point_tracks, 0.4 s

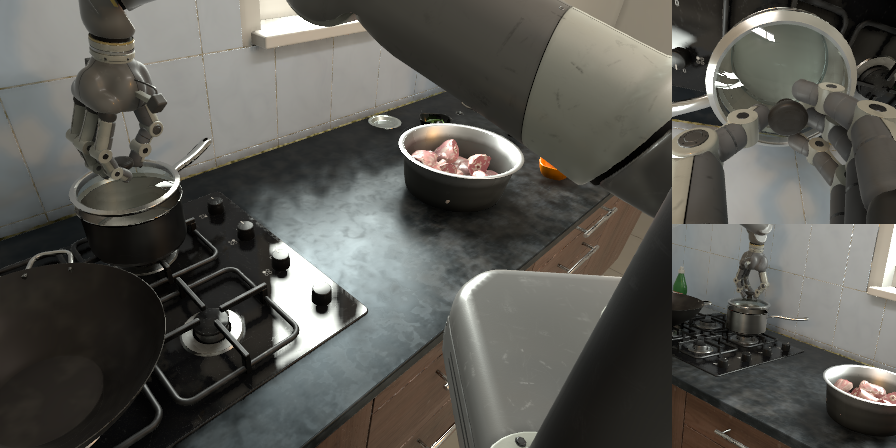R -361 -108 769, -20 78 59, -56 40 -72, 33, tips 0 -26 176, 30 16 176, 0 31 180, -30 16 176. Camera 586, 4 -81 -58
0: (115.3, 91.3, 0.699)
1: (135.1, 154.5, 0.788)
2: (106.8, 163.8, 0.750)
3: (0.000, -0.026, 0.176)
4: (0.030, 0.016, 0.176)
5: (0.000, 0.031, 0.180)
6: (-0.030, 0.016, 0.176)

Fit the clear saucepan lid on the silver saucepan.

0: (119.3, 100.0, 0.710)
1: (134.4, 163.9, 0.792)
2: (114.2, 170.4, 0.764)
3: (0.000, -0.014, 0.172)
5: (0.000, 0.012, 0.174)
